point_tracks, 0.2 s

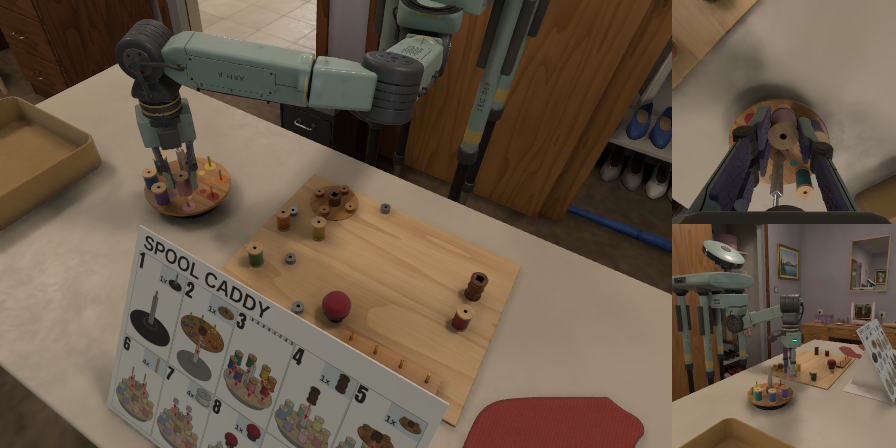R -287 -87 860, -5 68 73, -94 22 -27, 26. Base. Camera 709, 5 -68 -73
0: (165.3, 121.8, 0.772)
1: (192.5, 173.6, 0.866)
2: (166.8, 178.6, 0.854)
base: (0.000, 0.000, 0.000)

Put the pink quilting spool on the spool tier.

0: (165.6, 123.3, 0.785)
1: (190.4, 174.4, 0.879)
2: (169.3, 178.5, 0.869)
